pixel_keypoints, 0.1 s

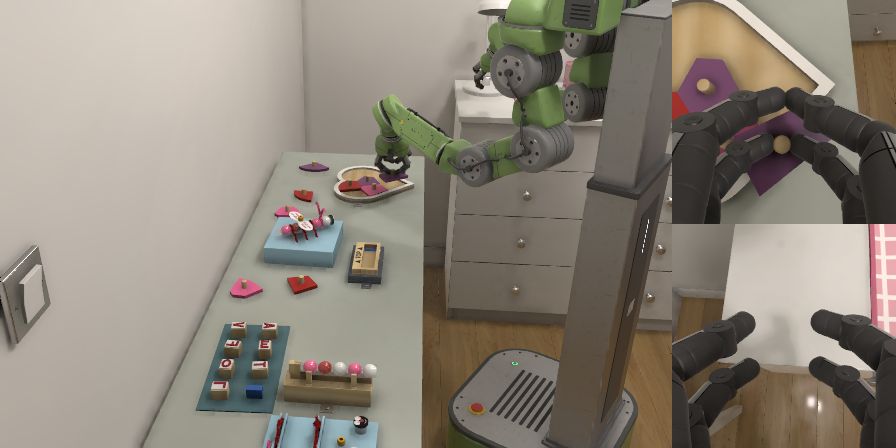R 507 -471 2434, 2 39 92, 100 1 -3, 35, tips 18 -26 146, 18 26 146, -18 26 147, -18 -26 147. L 166 -168 2113, 11 46 88, 98 8 -16, 0, tips 18 7 146, 18 -6 145, -18 -14 147, -18 11 147. Base. Camera 899, -1 -89 -45

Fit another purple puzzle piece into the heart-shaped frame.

R658254500645286500659286500t500500500i500500500m500500500r500500500 L559374515560409515553409514t500498499i500503499m500507498r500493498 B500500500
